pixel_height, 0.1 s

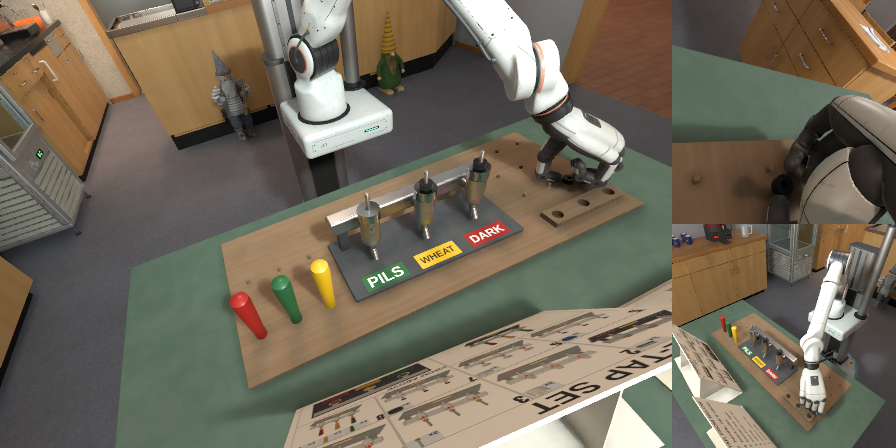R 445 510 567, 3 100 -1, 95 -3 -30, 17, tips 24 39 155, 25 94 156, 9 62 105, -14 58 93, -31 56 85. Base. Camera 518, -10 70 71, 99 14 0

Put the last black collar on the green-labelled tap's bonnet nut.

R567183006500500500501t500499500i500500500m500500500l500500500
